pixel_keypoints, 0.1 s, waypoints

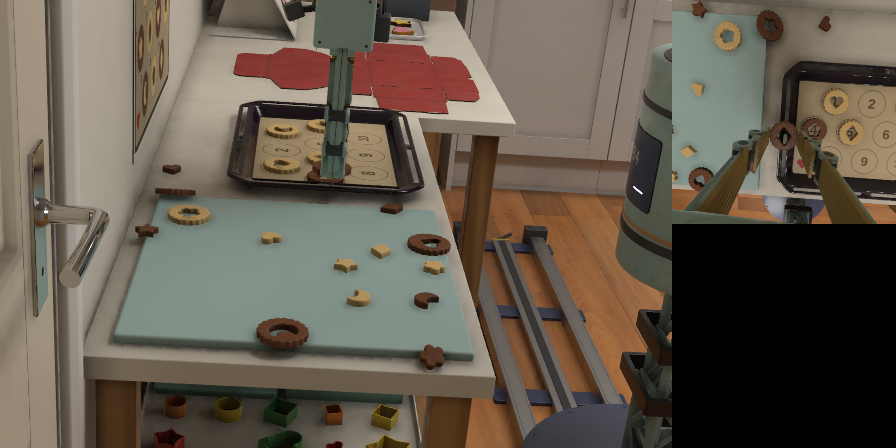R -2 -102 1605, -8 92 38, 5 -37 93, 55. Camera 1399, 7 -92 -39

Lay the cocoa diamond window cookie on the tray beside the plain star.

R513253543507381545508359541
